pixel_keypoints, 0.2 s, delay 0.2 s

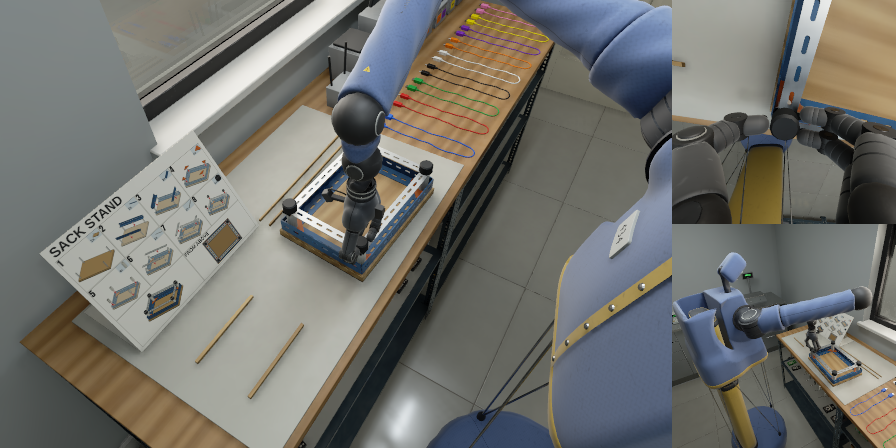R 55 49 1096, 2 64 77, 43 -70 57, 34, tips 0 -29 159, 15 28 161, -15 27 160. Base. Camera 987, -2 -64 -77

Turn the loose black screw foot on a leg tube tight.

R525479500527542501519519499t500501500i500500500m500499500 B500500500
